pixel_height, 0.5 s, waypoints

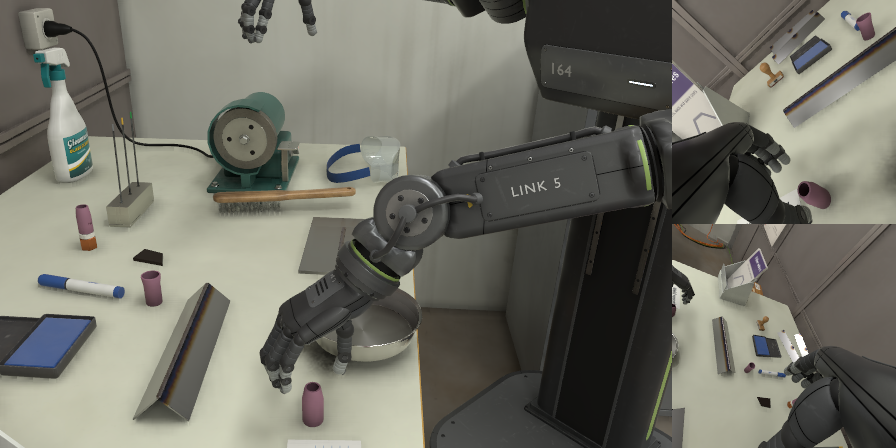R -73 130 922, 0 100 0, -76 0 -65, 81, tips 13 -10 103, 18 89 104, 3 90 105, -11 90 102, -24 88 86. L -23 407 511, 0 100 0, 98 0 18, 45, tips 13 -10 105, 18 -68 106, 3 -68 105, -10 -69 102, -23 -69 92. Camera 479, 0 43 90, 100 -1 0

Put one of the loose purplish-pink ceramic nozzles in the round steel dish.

R284031349500500500500 L311393036500500500484t500493500i500510500m500509500r500509500l500509500
